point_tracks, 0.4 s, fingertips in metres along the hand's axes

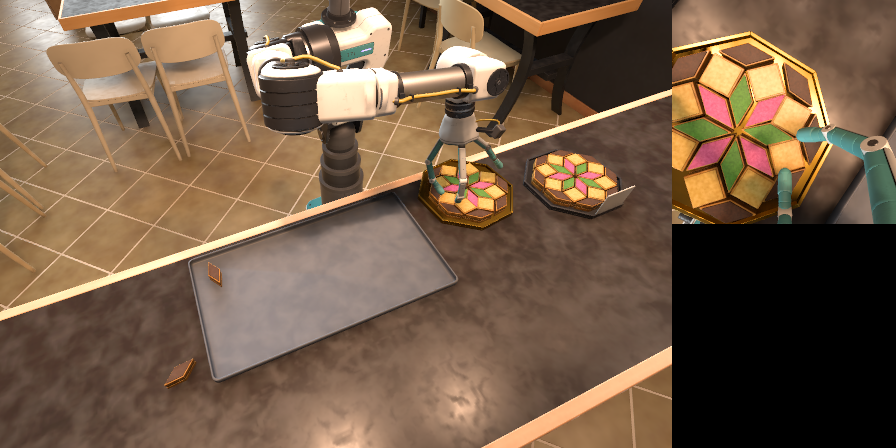R 288 -74 936, 15 78 61, -87 40 -29, 116, tips 0 -138 177, 19 11 200, -28 18 198. Base. Camera 721, -4 -64 -77
0: (456.9, 147.3, 0.863)
1: (476.5, 181.8, 0.956)
2: (432.1, 202.9, 0.916)
3 thumb: (0.000, -0.138, 0.177)
4 index: (0.019, 0.011, 0.200)
5 middle: (-0.028, 0.018, 0.198)
base: (0.000, 0.000, 0.000)

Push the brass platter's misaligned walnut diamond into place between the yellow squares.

0: (453.1, 147.5, 0.867)
1: (473.4, 181.7, 0.960)
2: (428.7, 203.0, 0.920)
3 thumb: (0.000, -0.137, 0.178)
4 index: (0.020, 0.011, 0.200)
5 middle: (-0.030, 0.018, 0.199)
